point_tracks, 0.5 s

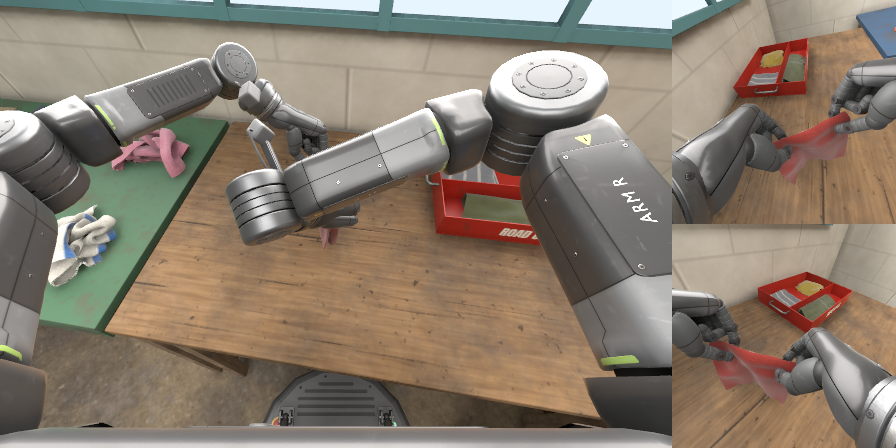R -15 -38 527, -14 11 98, 95 -27 17, 0, tips 16 41 122, 16 56 124, 7 45 62, -10 43 56, -22 42 51. L -45 -113 578, 14 82 55, -95 27 -17, 0, tips 15 -40 123, 16 -55 124, 7 -45 63, -10 -43 56, -22 -42 51. Base. Head 0 52. Camera 1370, 0 -58 -81
0: (336.7, 187.7, 0.409)
1: (322.2, 204.1, 0.525)
2: (332.3, 201.3, 0.528)
3: (0.016, 0.041, 0.122)
4: (0.016, 0.056, 0.124)
5: (0.007, 0.045, 0.062)
6: (-0.010, 0.043, 0.056)
7: (-0.022, 0.042, 0.051)
10: (301.5, 107.8, 0.512)
11: (308.7, 169.7, 0.576)
12: (317.9, 167.4, 0.579)
13: (0.015, -0.040, 0.123)
14: (0.016, -0.055, 0.124)
15: (0.007, -0.045, 0.063)
16: (-0.010, -0.043, 0.056)
17: (-0.022, -0.042, 0.051)
base: (0.000, 0.000, 0.000)
head: (0.001, 0.908)

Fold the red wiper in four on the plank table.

0: (371.2, 156.5, 0.409)
1: (344.1, 182.5, 0.522)
2: (353.1, 177.7, 0.527)
3: (0.017, 0.056, 0.116)
4: (0.019, 0.040, 0.117)
7: (-0.021, 0.042, 0.051)
10: (302.0, 90.6, 0.499)
11: (317.2, 154.0, 0.566)
12: (325.5, 149.9, 0.572)
13: (0.017, -0.057, 0.116)
14: (0.020, -0.039, 0.117)
15: (0.007, -0.044, 0.064)
17: (-0.021, -0.041, 0.052)
